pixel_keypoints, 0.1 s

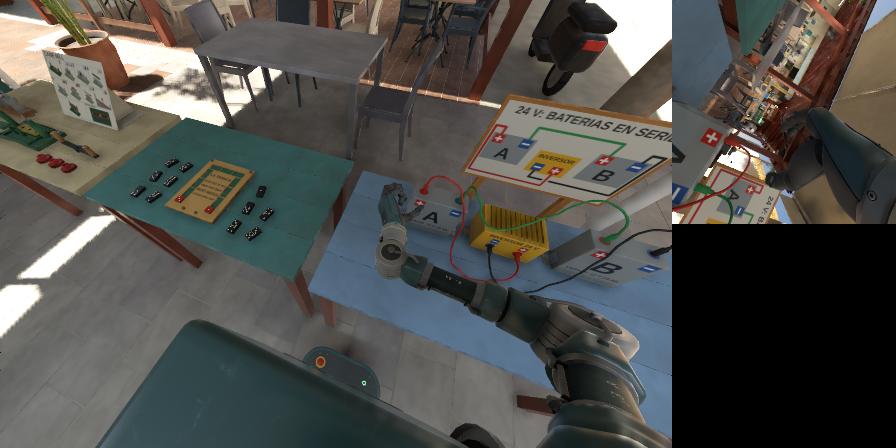R 207 -73 644, 77 -48 42, -63 -68 39, 70, tips 15 4 124, 24 89 125, 6 89 125, -10 39 64, -21 40 59. Base. Head 22 57. Camera 1521, 0 -55 -84

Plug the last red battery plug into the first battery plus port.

R539494461582481459556446467t500500500i500500500m500500500r500501501l500500500 B500500500
